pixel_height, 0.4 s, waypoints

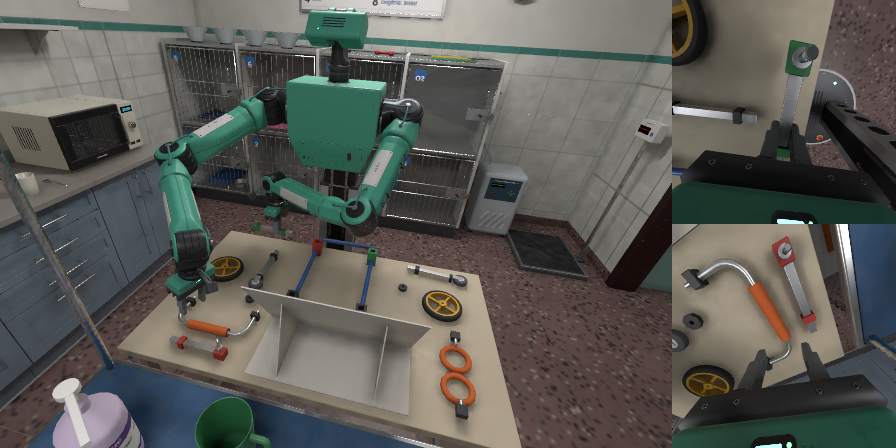R -361 650 609, -19 98 6, -50 -4 -87, 50. L -198 681 1039, 0 100 -1, 28 1 96, 15. Base. Camera 761, 3 52 85, 100 -5 0

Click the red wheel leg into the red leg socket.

R185327078506472503500 L277229080500500500485 B500500500
